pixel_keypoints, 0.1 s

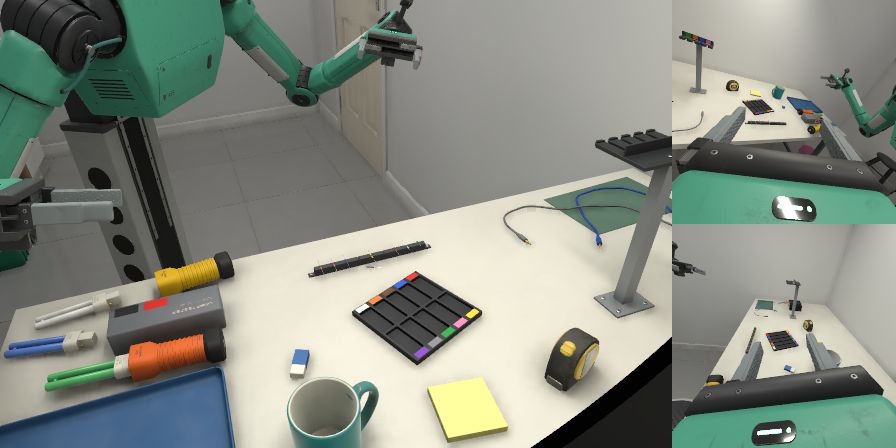R -261 -22 548, 96 -5 28, 28 24 -93, 64. L 113 -358 1040, -15 60 -79, -98 -19 4, 110. Camera 542, -6 -84 -54

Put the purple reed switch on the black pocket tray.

R204455545318469521317467592 L554226500522243500581260500
